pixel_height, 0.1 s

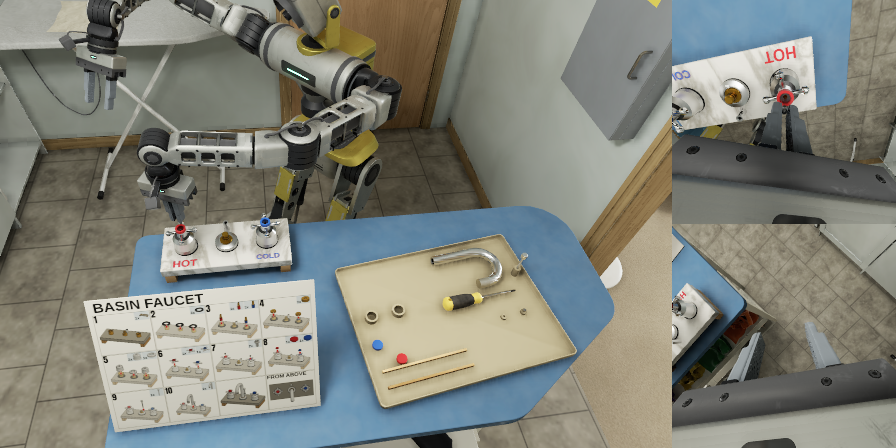R -556 744 1004, -20 88 -43, -90 0 43, 52. L -331 861 736, 1 100 0, -96 1 27, 7. Base. Camera 1040, 4 76 64, 100 -5 0

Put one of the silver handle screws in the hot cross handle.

R098100296 L175215177500500500493 B500500500
